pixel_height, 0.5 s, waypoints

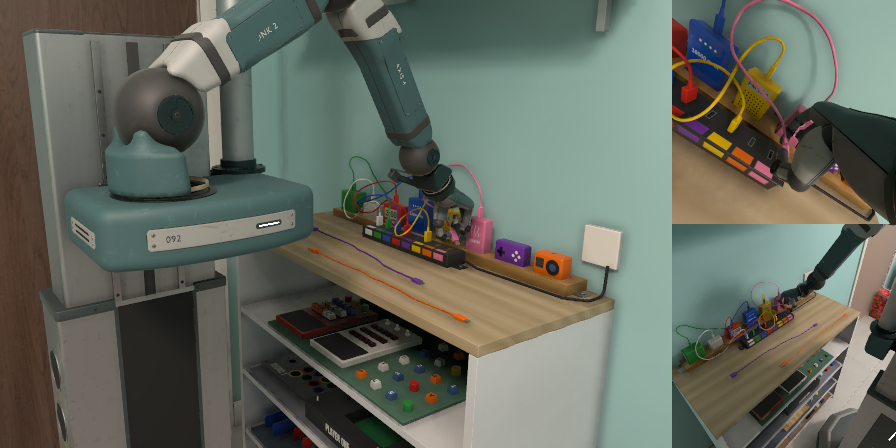R 249 326 1177, 2 99 14, 85 -9 52, 2, tips 17 35 105, 21 60 109, 6 45 62. Base. Camera 376, 0 24 97, 100 -1 0

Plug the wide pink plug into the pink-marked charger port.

R446242041523518504498t501509496i500488493m500500500 B500500500
